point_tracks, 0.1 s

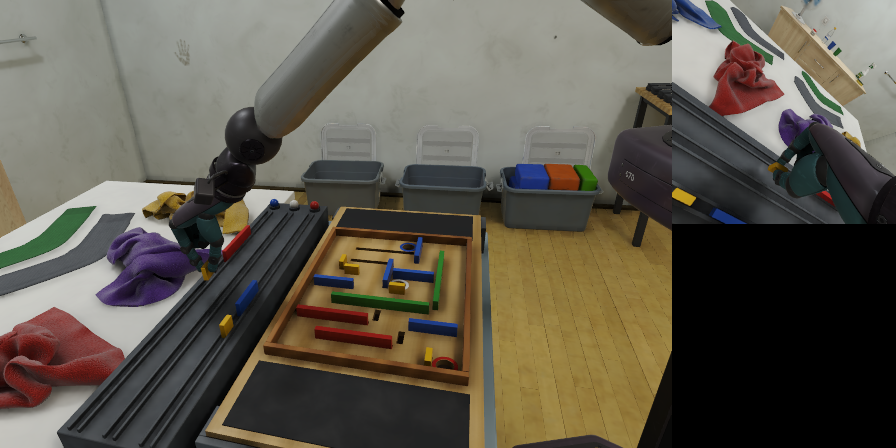R -209 64 728, 7 88 47, -96 -6 26, 0, tips 15 35 124, 17 55 126, 6 43 68, -10 41 61, -21 40 55. Base. Camera 481, -6 -89 -45
0: (187.4, 194.7, 0.672)
1: (209.9, 263.6, 0.726)
2: (198.8, 262.6, 0.731)
3: (0.015, 0.035, 0.124)
4: (0.017, 0.055, 0.126)
5: (0.006, 0.043, 0.068)
6: (-0.010, 0.041, 0.061)
7: (-0.021, 0.040, 0.055)
base: (0.000, 0.000, 0.000)

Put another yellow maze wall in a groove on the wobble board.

0: (218.0, 190.8, 0.634)
1: (241.5, 262.5, 0.690)
2: (229.7, 261.5, 0.695)
3: (0.015, 0.040, 0.123)
4: (0.017, 0.048, 0.124)
5: (0.006, 0.043, 0.067)
7: (-0.021, 0.040, 0.054)
